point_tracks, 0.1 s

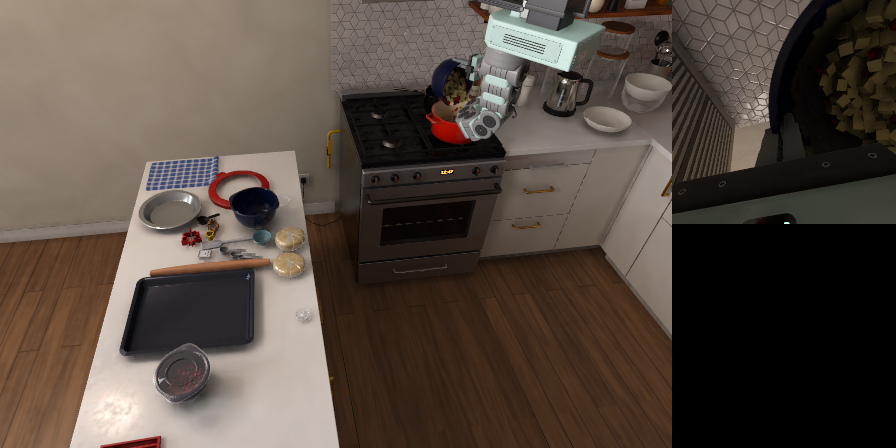R 585 -798 2322, -59 -49 64, 4 78 63, 3. Base. Camera 1337, 0 -75 -66
0: (473.7, 66.6, 2.245)
1: (454.9, 57.5, 2.315)
2: (454.3, 62.1, 2.329)
base: (0.000, 0.000, 0.000)

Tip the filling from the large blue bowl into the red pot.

0: (476.4, 69.3, 2.239)
1: (458.0, 57.8, 2.301)
2: (457.2, 61.8, 2.315)
